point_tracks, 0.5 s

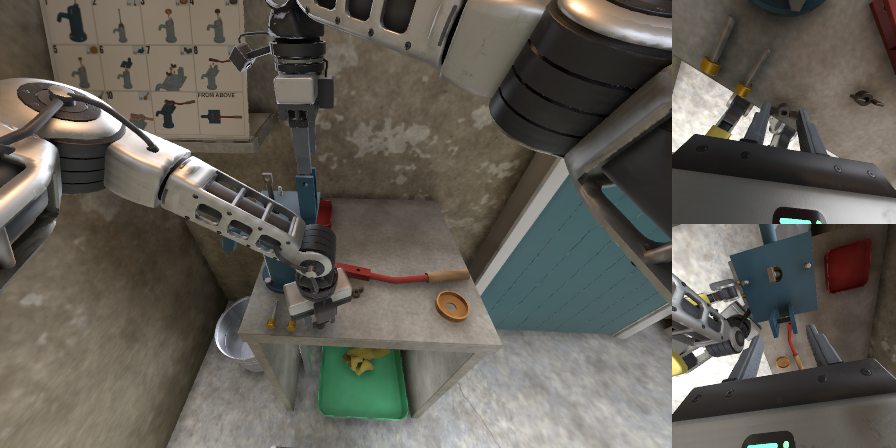R -47 -113 394, 0 76 65, 4 -65 76, 60. L -32 196 485, -1 75 66, 93 -23 27, 37. Base. Head 3 41. Camera 494, 0 -75 -66
0: (299.3, 69.8, 0.315)
1: (302.9, 166.5, 0.363)
2: (309.5, 145.2, 0.424)
10: (316.6, 284.8, 0.406)
11: (332.3, 314.4, 0.492)
12: (305.8, 323.9, 0.477)
base: (0.000, 0.000, 0.000)
head: (0.049, 0.720)

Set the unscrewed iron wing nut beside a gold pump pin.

0: (295.9, 69.9, 0.315)
1: (299.8, 166.5, 0.364)
2: (306.8, 145.1, 0.424)
10: (317.4, 286.9, 0.409)
11: (335.3, 314.9, 0.497)
12: (303.9, 326.2, 0.479)
head: (0.049, 0.718)
